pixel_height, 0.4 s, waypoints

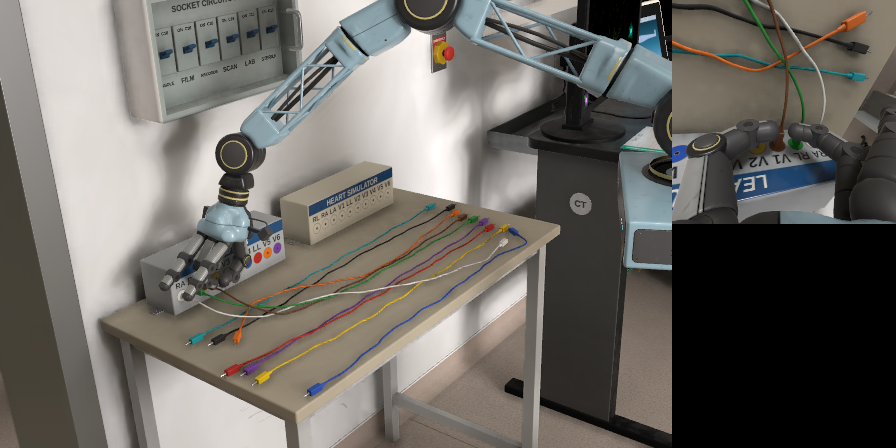R -285 754 1523, -25 95 -17, -51 -28 -81, 10, tips 0 -18 158, 30 123 159, 0 15 160, -30 123 159. Base. Camera 799, -2 38 92, 100 6 0

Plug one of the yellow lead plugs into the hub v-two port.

R225283074505474499506t500497500i500502499m500503501r500503497 B500500500
